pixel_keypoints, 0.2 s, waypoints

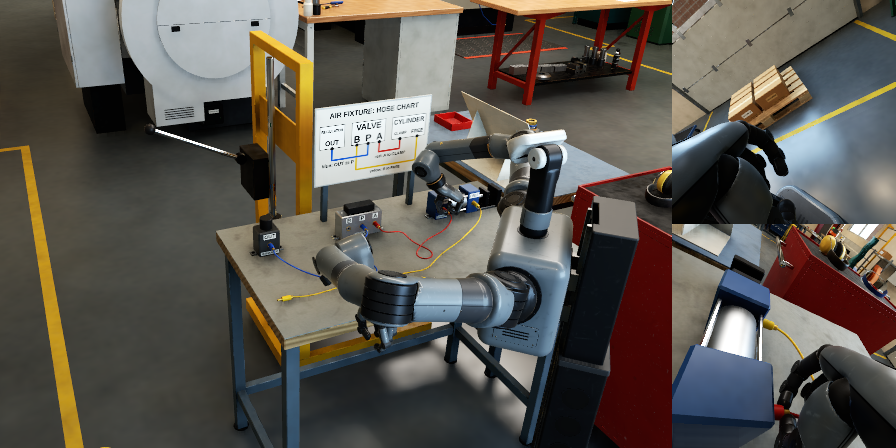R 385 -30 2256, -5 85 52, 100 5 1, 0, tips 15 37 107, 25 54 109, 6 44 64, -14 43 57. L 87 278 1532, -6 88 47, -66 -39 64, 13, tips 17 -26 108, 26 -67 109, 6 -43 75, -13 -40 67. Base. Camera 1070, 3 -88 -48

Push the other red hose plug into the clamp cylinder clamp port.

R613438503606484503611485503t504510495i499489494m500500500r500500501 L541613501530670502542683499t500500500i501500500m500499499r500499500 B500500500
